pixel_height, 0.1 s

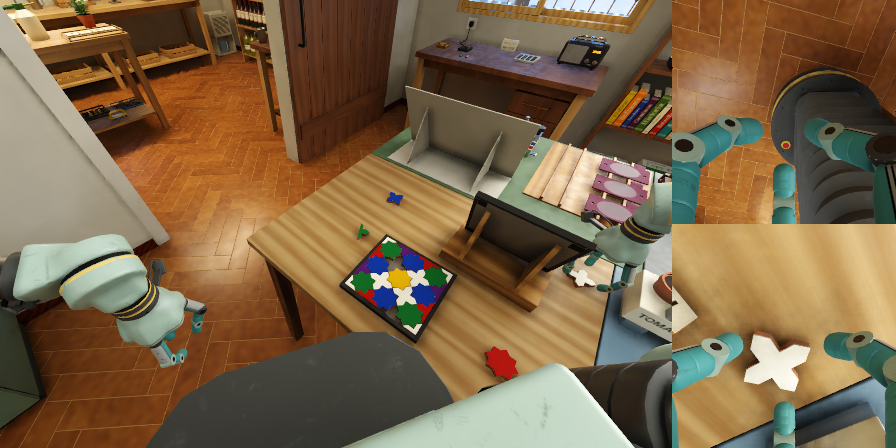R 637 572 361, 0 100 0, 97 0 -23, 68, tips 0 -42 146, 36 21 147, -36 21 147. L -296 516 179, 0 100 0, 68 0 73, 37, tips 0 26 147, 23 -13 147, -23 -13 147. Base. Head -17 47. Camera 602, 0 74 68, 100 0 0

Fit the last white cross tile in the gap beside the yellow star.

R584272025500500500495t500504500i496498499m504497499 L181337085500500500499t500500500i501500500m500500500 B500500500
